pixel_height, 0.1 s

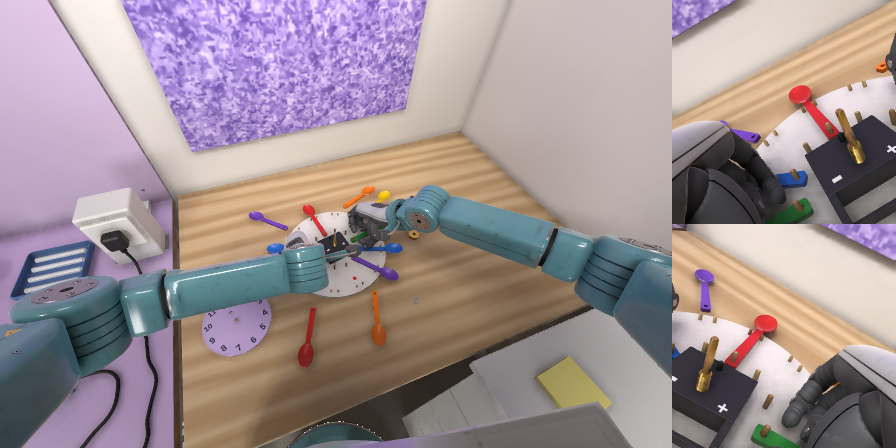R 52 573 421, -29 95 -11, -46 -3 89, 10, tips 18 29 106, 18 64 107, 7 44 74. L -59 575 356, 17 97 15, 55 3 -84, 10, tips 17 -29 106, 18 -64 108, 7 -44 74. Base. Head -9 51. Camera 579, 0 78 63, 100 0 0

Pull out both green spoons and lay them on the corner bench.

R356238003500500500497t500503500i500498500m500500500 L309261002499500500497t500497500i500502500m500500500
